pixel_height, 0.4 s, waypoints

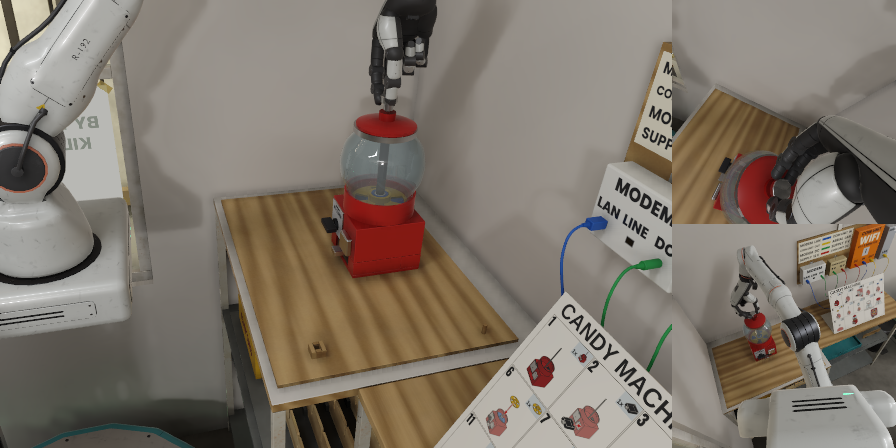R 114 340 1055, 2 94 -33, -9 33 94, 24, tips 21 43 176, 34 87 177, 9 89 178, -14 58 83, -30 58 76. Base. Camera 701, 3 51 86, 100 -5 0

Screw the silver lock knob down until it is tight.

R388093361500579498485t502516495i499494498m500491497r499502496l500501497 B500500500
